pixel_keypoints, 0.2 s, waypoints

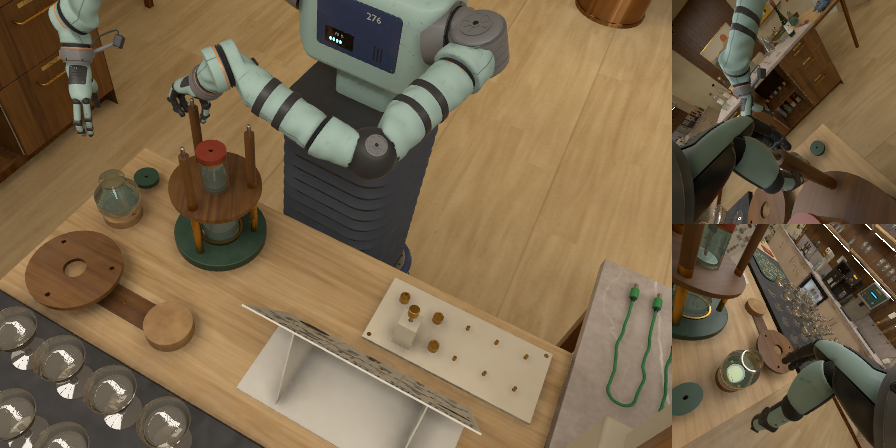R -517 -227 1241, -8 61 79, 3 79 -61, 75, tips 13 -4 104, 18 83 106, 3 83 105. L -282 -219 1162, -9 57 82, 87 44 -21, 31, tips 11 -18 104, 18 -61 105, 4 -61 105. Base. Camera 1115, 8 -61 -79

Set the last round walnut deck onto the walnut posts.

R242298492267340494247390491t500494499i500506499m501507500 L349228461365312464347299463t500500500i500500500m500500500 B500500500
